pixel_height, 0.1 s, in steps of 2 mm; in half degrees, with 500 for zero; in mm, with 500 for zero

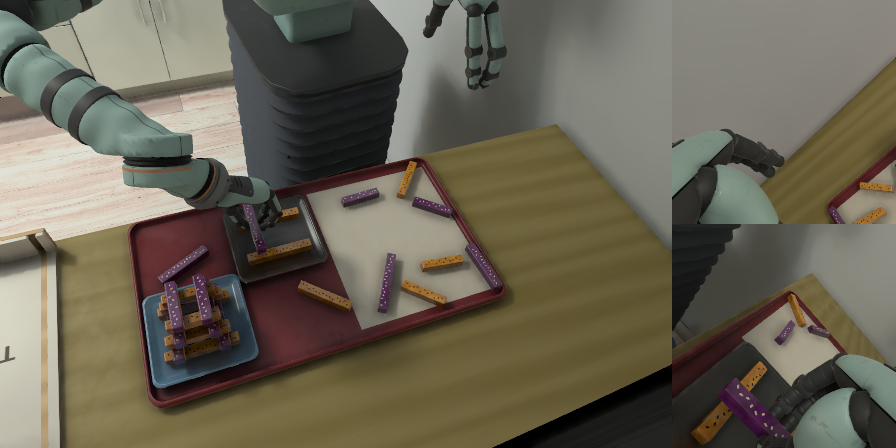R -96 583 431, 0 100 0, 94 0 34, 10, tips 13 28 104, 18 50 105, 3 51 105. L 144 312 471, 0 100 0, -42 0 91, 81, tips 13 10 103, 18 -89 104, 3 -89 105. Camera 1497, 4 80 60, 100 -5 0

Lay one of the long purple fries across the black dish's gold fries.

R253223455500500500490t501506498i500496499m500499500 L452052593500500500500
